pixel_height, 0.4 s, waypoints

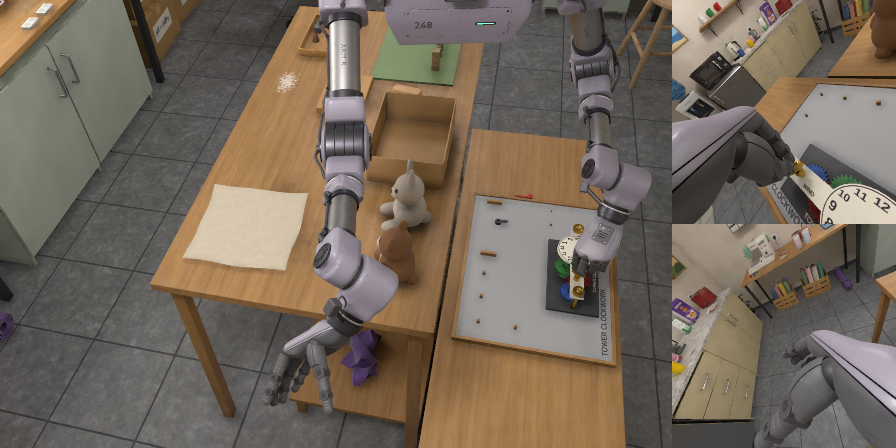R -121 951 479, -13 49 -86, -84 40 36, 96, tips 15 -12 123, 26 105 124, 5 106 125, -16 106 122, -40 102 103. L 478 1183 903, 0 100 -1, 62 1 78, 0, tips 15 -41 124, 21 -51 125, 5 -47 123, -12 -42 59, -27 -39 53. Base. Camera 1305, -5 74 67, 100 6 0

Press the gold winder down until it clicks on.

R298401354t500500500 L581261140499504499511t500510500i501487501m500485502r500501504l500501504 B500500500
